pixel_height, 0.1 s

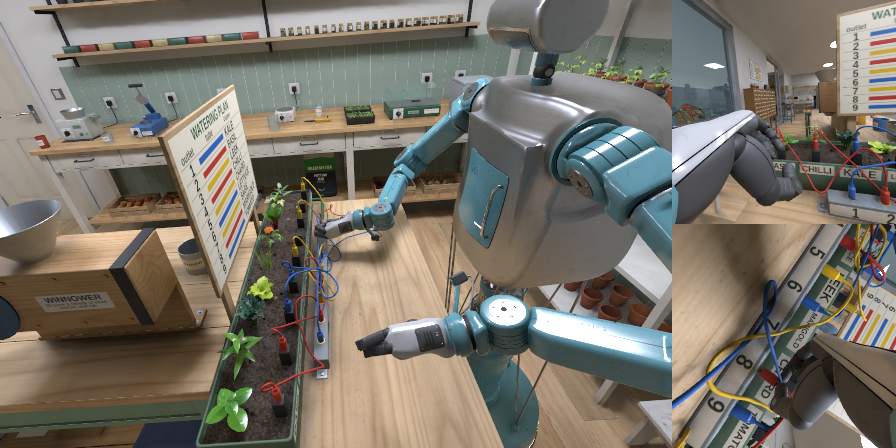R -95 577 895, -67 24 70, -72 1 -69, 0, tips 17 34 107, 19 52 109, 6 44 65. L 26 482 363, -64 65 41, 74 41 53, 12, tips 17 -28 106, 17 -66 108, 6 -44 74. Base. Camera 652, -4 54 84, 100 7 0

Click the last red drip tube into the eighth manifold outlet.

R318227067500500500500t504522486i505479483m500501498 L368340170500500500501t500501500i500500500m500500499 B500500500
